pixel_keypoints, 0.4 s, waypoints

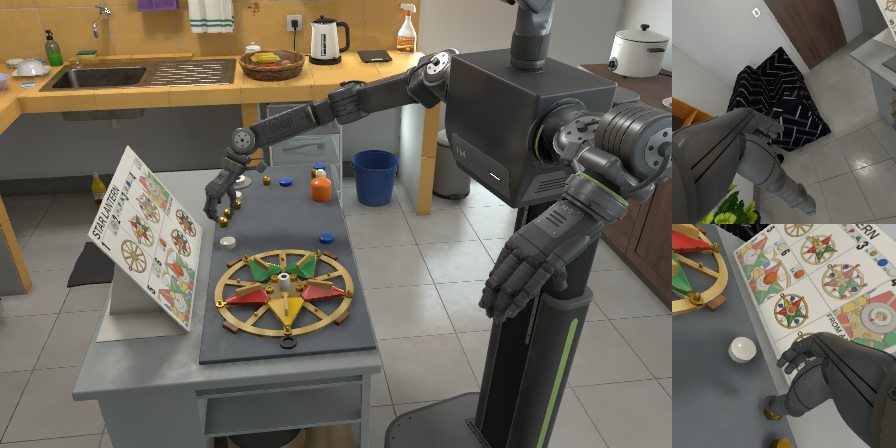R -300 -26 1506, 0 86 51, -72 36 -60, 38, tips 12 14 105, 20 65 106, 5 64 105, -9 33 56, -18 32 50. L 215 78 642, 1 85 52, 93 -19 31, 81, tips 13 10 103, 18 -89 104, 3 -90 105, -11 -90 102, -24 -88 86. Base. Camera 830, 0 -85 -52

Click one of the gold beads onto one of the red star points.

R380418520394474517378482523t500501500m500500500r500500500l500500500 L706464500t500500500 B500500500
